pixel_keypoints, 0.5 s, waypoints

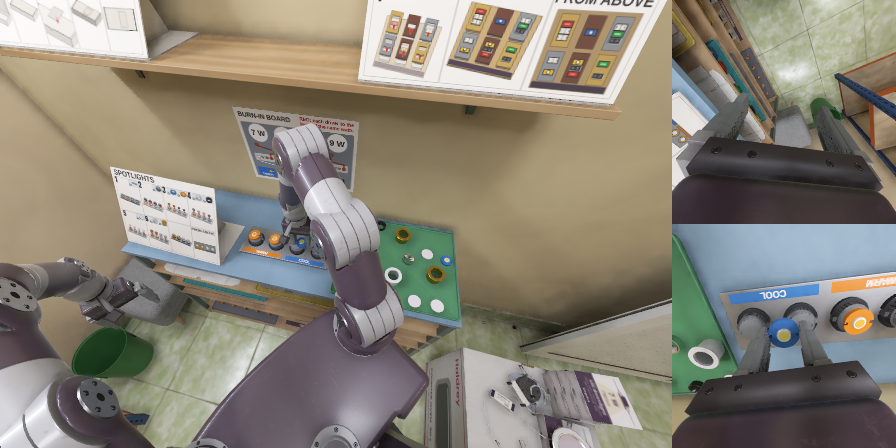R -125 62 860, 1 61 79, -99 -12 10, 42. L -569 245 671, 0 61 80, -74 53 -41, 94. Base. Head -42 53. Camera 813, 0 -60 -80

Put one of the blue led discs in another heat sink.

R453490521465522521452519518 L267604500278648500321607500 B500500500 E501500
